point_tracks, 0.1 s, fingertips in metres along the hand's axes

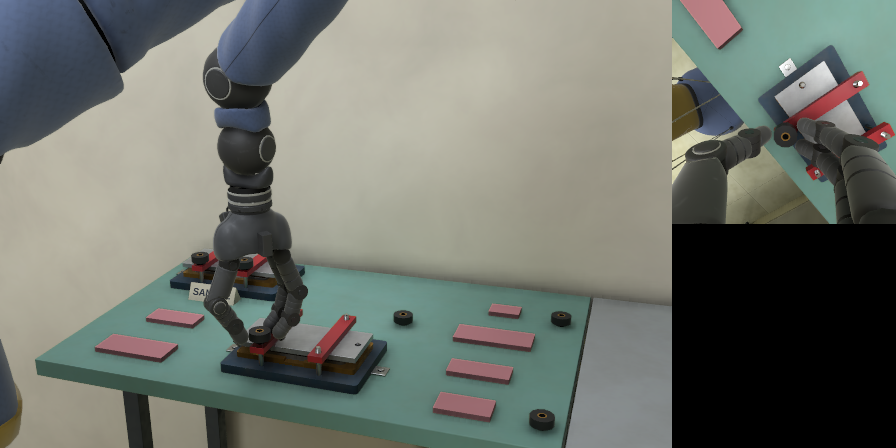R -112 147 1172, 3 95 31, 86 -18 47, 32, tips 0 -28 177, 15 26 178, -15 27 178. Base. Camera 1376, -2 -95 -31
0: (251.9, 246.6, 1.135)
1: (240.1, 329.8, 1.159)
2: (273.1, 321.1, 1.184)
3 thumb: (0.000, -0.028, 0.177)
4 index: (0.015, 0.026, 0.178)
5 middle: (-0.015, 0.027, 0.178)
base: (0.000, 0.000, 0.000)

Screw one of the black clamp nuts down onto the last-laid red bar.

0: (251.9, 246.5, 1.134)
1: (242.1, 331.1, 1.154)
2: (271.1, 320.0, 1.187)
4 index: (0.015, 0.027, 0.178)
